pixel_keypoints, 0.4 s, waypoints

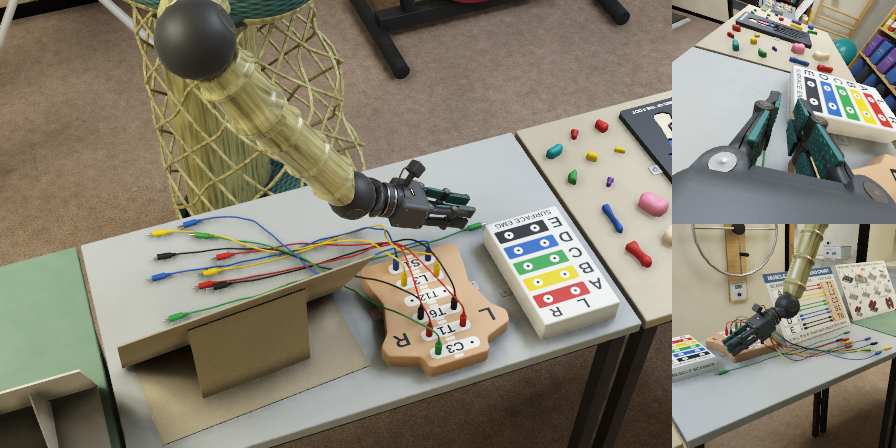R 231 -25 1873, 88 12 46, 25 71 -65, 20. Camera 1464, -2 -67 -74

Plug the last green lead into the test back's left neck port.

R569480526620473522627494522
